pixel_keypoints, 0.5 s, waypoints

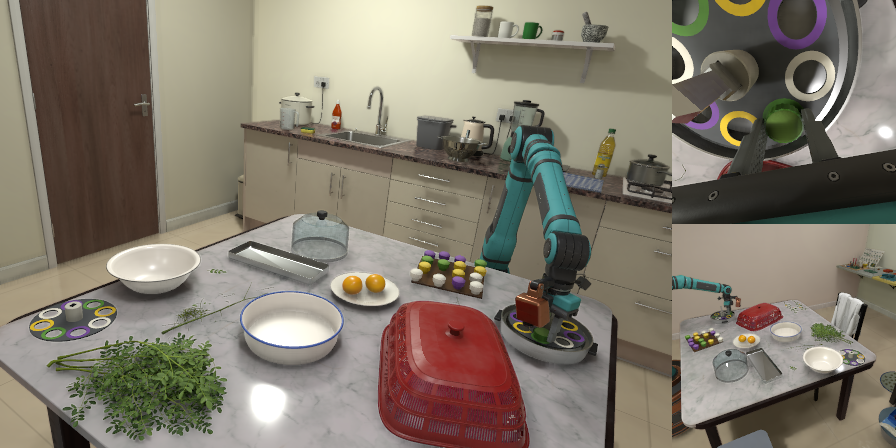R 521 272 1114, -9 93 34, 51 34 -79, 39. Base. Camera 654, 9 -94 -34

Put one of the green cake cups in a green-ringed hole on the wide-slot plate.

R717596501691648505718671495
